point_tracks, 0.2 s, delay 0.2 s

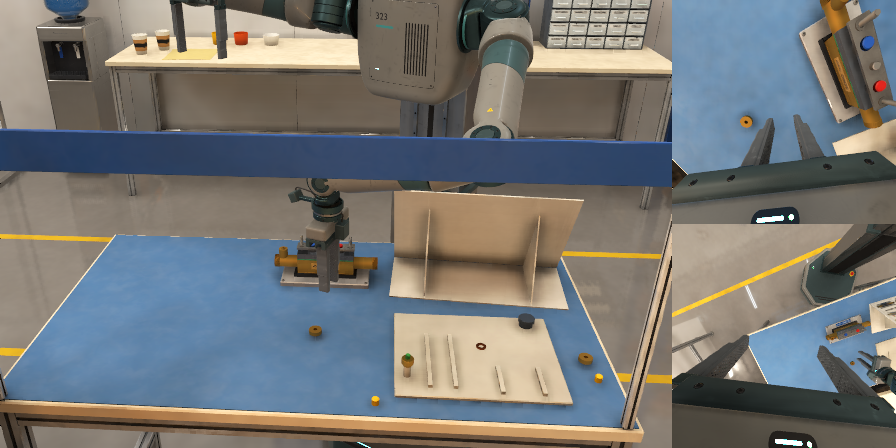R -339 -439 1689, 0 89 45, 83 25 -49, 128. L -16 130 1525, 1 89 46, 41 -42 81, 37. Base. Camera 889, 0 -89 -45
0: (196.0, -0.2, 1.635)
1: (179.6, 45.9, 1.726)
2: (222.7, 52.9, 1.653)
10: (327.0, 233.8, 1.470)
11: (332.8, 274.2, 1.548)
12: (322.5, 286.4, 1.502)
base: (0.000, 0.000, 0.000)

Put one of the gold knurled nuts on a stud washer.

0: (196.1, -0.2, 1.635)
1: (179.6, 45.9, 1.725)
2: (222.7, 52.9, 1.653)
10: (315.7, 266.9, 1.421)
11: (321.8, 307.3, 1.498)
12: (310.8, 320.7, 1.452)
